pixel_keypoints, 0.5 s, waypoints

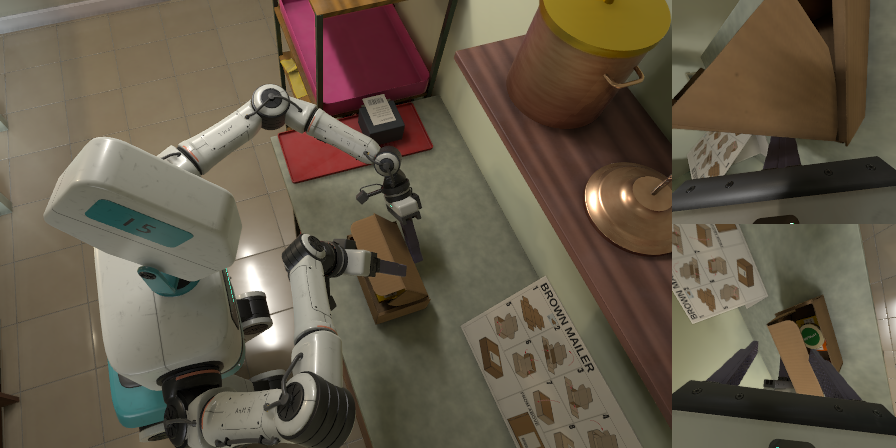R 96 99 1086, 59 17 79, -80 1 60, 94. L 203 83 1258, 31 89 33, -18 -28 94, 0. Base. Camera 1215, 2 -45 -89

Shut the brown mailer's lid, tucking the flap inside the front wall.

R532558542574579558527572537 L566484501578545500580549500
